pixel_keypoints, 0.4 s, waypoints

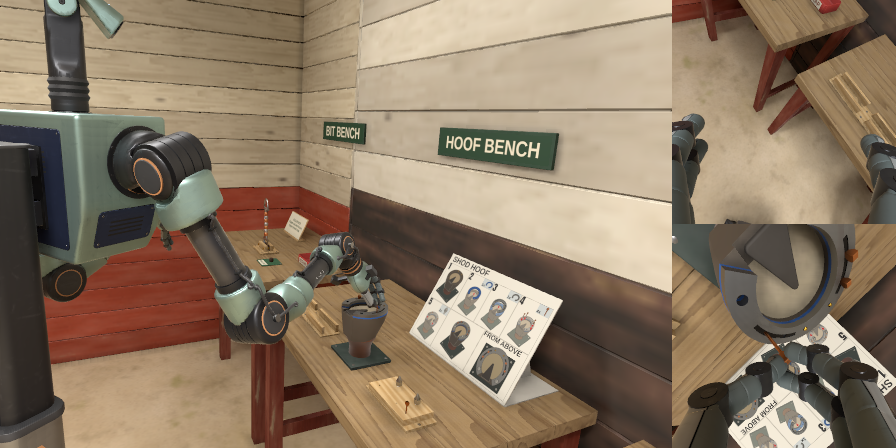R 117 209 1246, 49 65 58, 8 -70 71, 0, tips 0 -6 144, 12 8 147, -12 0 143. L -473 54 1443, 29 61 74, 96 -15 -25, 126, tips 0 75 145, 12 -74 147, -12 -74 147. Base. Camera 675, 4 -97 -22

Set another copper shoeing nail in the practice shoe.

R521580502t500516491i500480490m500493495 L332489500372519501334528499t500500500i500501500m500501500 B500500500
